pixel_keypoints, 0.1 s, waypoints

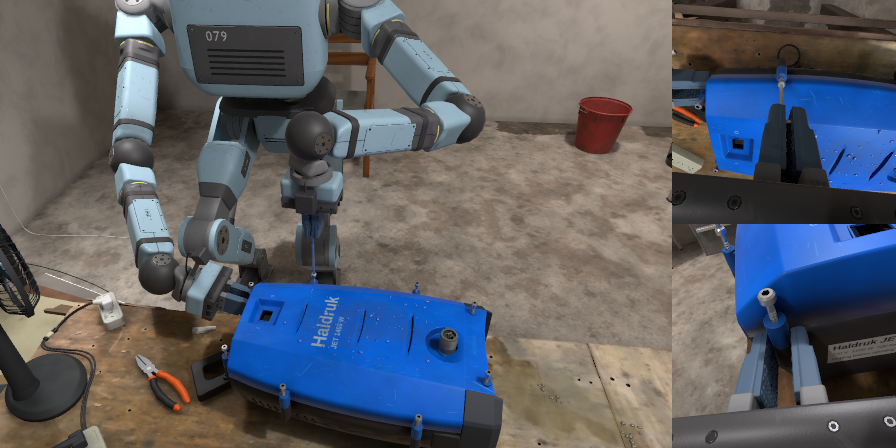R -166 148 908, 95 31 1, -18 56 -81, 15. L -39 5 853, 1 82 58, 97 12 -20, 3. Camera 742, -1 -82 -57

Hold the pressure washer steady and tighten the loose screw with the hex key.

R351586499414611493410622507 L476415500484506499475502501
